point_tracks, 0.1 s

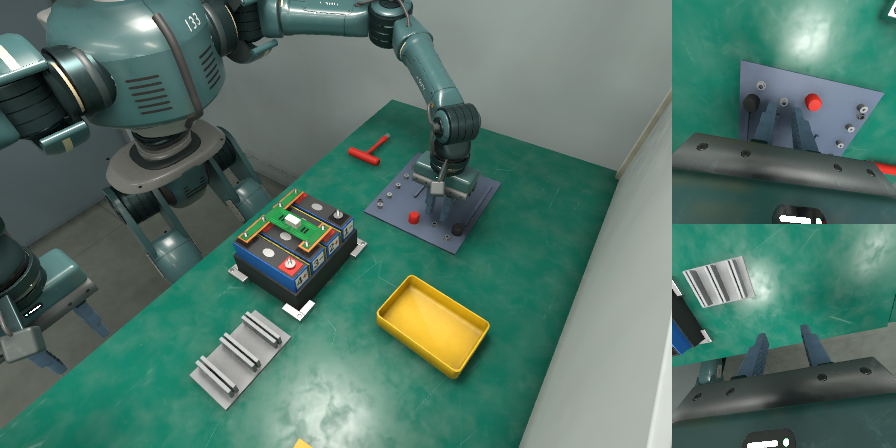R -317 148 471, 4 68 73, -59 61 -53, 46. L 210 -26 797, 4 68 74, -80 -42 43, 22. Base. Camera 1425, -4 -68 -73
0: (12.1, 290.0, 0.383)
1: (100.7, 324.0, 0.489)
2: (49.7, 365.7, 0.454)
10: (446.3, 164.8, 0.709)
11: (426.9, 206.2, 0.806)
12: (445.5, 214.6, 0.788)
base: (0.000, 0.000, 0.000)

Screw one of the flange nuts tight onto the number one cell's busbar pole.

10: (444.7, 171.8, 0.721)
11: (425.7, 211.8, 0.818)
12: (444.0, 220.1, 0.800)
